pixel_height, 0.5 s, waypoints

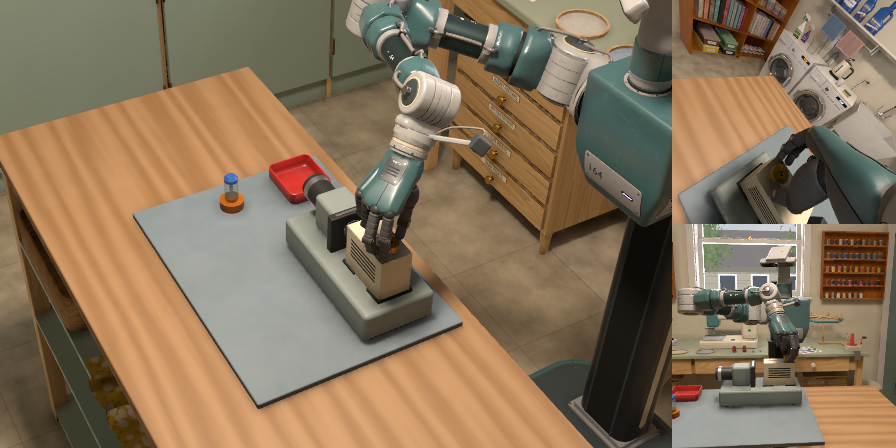R 115 1130 1276, 0 100 0, -59 0 -81, 32, tips 15 24 124, 23 70 125, 6 71 125, -10 40 65, -21 39 59. Base. Camera 1304, 2 65 76, 100 -3 0

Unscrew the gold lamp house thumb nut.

R390242169500500500507t500496501i500503500m500502500r500500501l500500501 B500500500
